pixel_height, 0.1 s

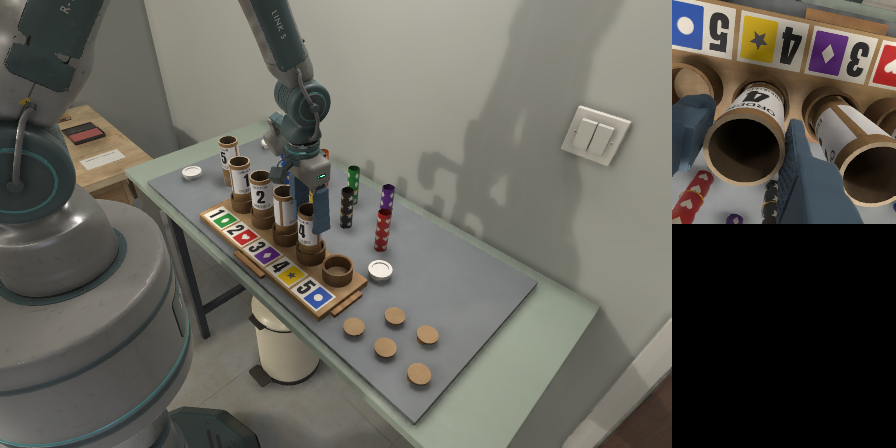R -52 532 681, -1 100 2, -62 -2 78, 53. Base. Camera 667, 2 63 77, 100 -3 0

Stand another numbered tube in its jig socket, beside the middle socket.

R302213134500500500512 B500500500
